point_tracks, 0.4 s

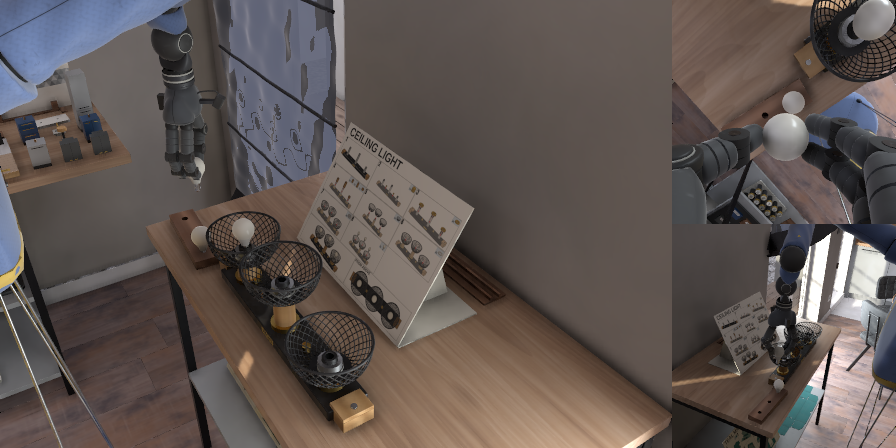R -299 -127 1358, 2 82 57, -15 57 -81, 36, tips 0 -30 176, 15 29 178, -15 28 178. Base. Camera 877, -2 -83 -55
0: (183.3, 109.6, 1.289)
1: (196.6, 155.9, 1.380)
2: (187.8, 169.0, 1.335)
3: (0.000, -0.030, 0.176)
4: (0.015, 0.029, 0.178)
5: (-0.015, 0.028, 0.178)
base: (0.000, 0.000, 0.000)

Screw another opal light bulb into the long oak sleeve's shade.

0: (207.0, 121.3, 1.213)
1: (212.7, 172.1, 1.296)
2: (217.3, 181.8, 1.264)
3: (0.000, -0.022, 0.174)
4: (0.015, 0.023, 0.176)
5: (-0.015, 0.023, 0.177)
